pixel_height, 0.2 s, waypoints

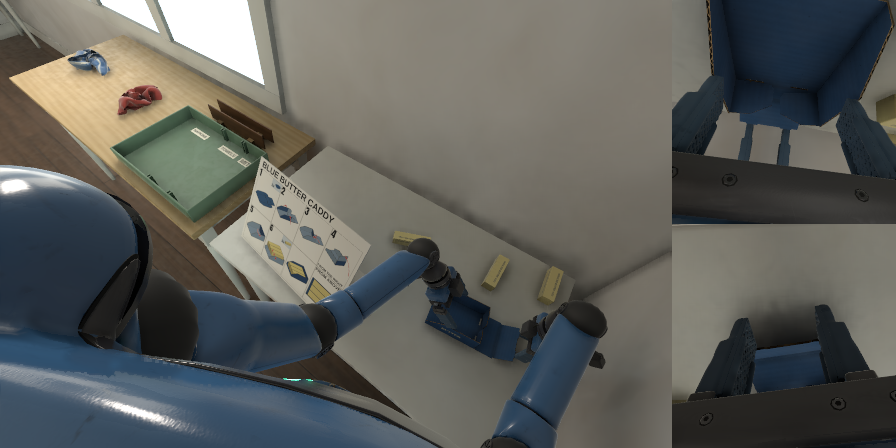R 489 819 185, 1 100 0, -50 0 -87, 50. L 327 797 281, 54 78 -31, 50 0 87, 94. Base. Camera 861, 0 82 57, 100 0 0

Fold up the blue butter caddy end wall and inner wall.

R516343037500500501500 L454308056500500501500 B500500500
